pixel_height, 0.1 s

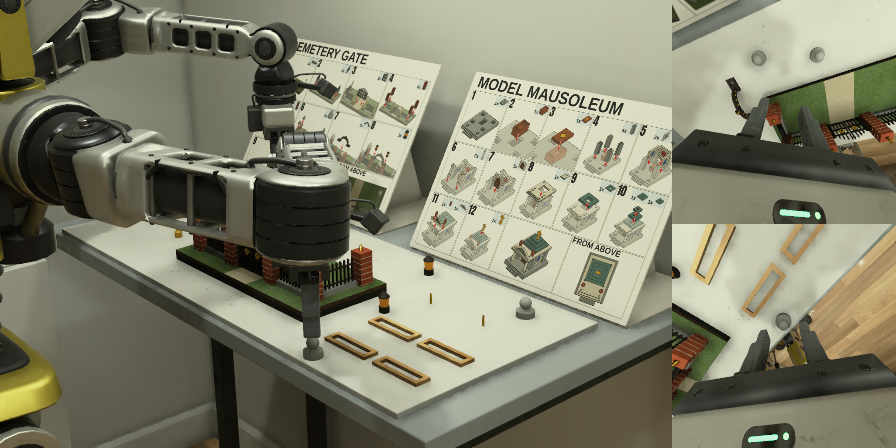R -49 557 1224, 0 100 0, 4 0 -100, 42. L -106 494 1639, -1 100 -1, 13 -1 -99, 42. Base. Camera 618, -1 33 94, 100 3 0

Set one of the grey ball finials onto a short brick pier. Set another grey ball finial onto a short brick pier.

R310318061500500500500 L289177111501472499500 B500500500
